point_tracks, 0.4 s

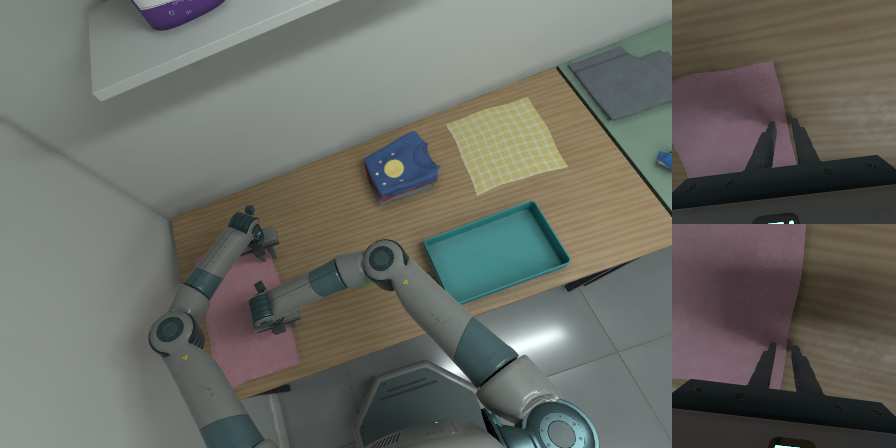R -156 320 1197, 11 40 91, 95 -31 3, 29. L -232 110 1298, 10 40 91, 95 -31 3, 29. Base. Camera 1207, -20 -36 -91
0: (276.6, 317.4, 1.088)
1: (278.5, 326.5, 1.196)
2: (293.2, 321.6, 1.198)
10: (257.5, 242.7, 1.189)
11: (274.4, 252.8, 1.299)
12: (260.8, 257.2, 1.297)
base: (0.000, 0.000, 0.000)

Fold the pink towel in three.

0: (278.9, 318.5, 1.105)
1: (281.1, 327.2, 1.214)
2: (294.2, 322.8, 1.215)
10: (259.5, 245.3, 1.205)
11: (275.3, 254.9, 1.316)
12: (263.3, 258.9, 1.315)
base: (0.000, 0.000, 0.001)
